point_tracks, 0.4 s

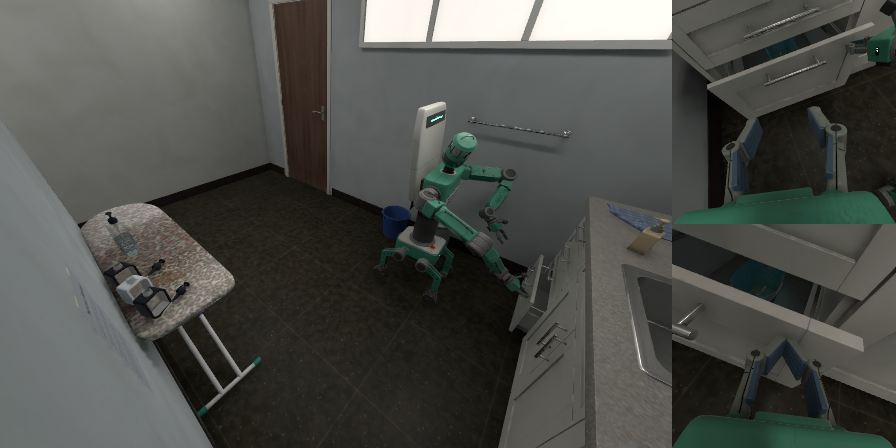R 1138 427 1452, 75 67 -3, -47 49 -73, 0. L 1146 110 1651, 48 86 -14, -77 35 -53, 58. Base. Camera 1560, 2 -82 -57
0: (510.1, 281.0, 1.456)
1: (525.4, 293.4, 1.459)
2: (525.8, 295.7, 1.445)
10: (493.6, 223.9, 1.668)
11: (501.3, 241.4, 1.631)
12: (506.0, 237.0, 1.672)
base: (0.000, 0.000, 0.000)

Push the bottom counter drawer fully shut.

0: (521.3, 285.9, 1.426)
1: (537.2, 298.6, 1.428)
2: (537.6, 301.0, 1.414)
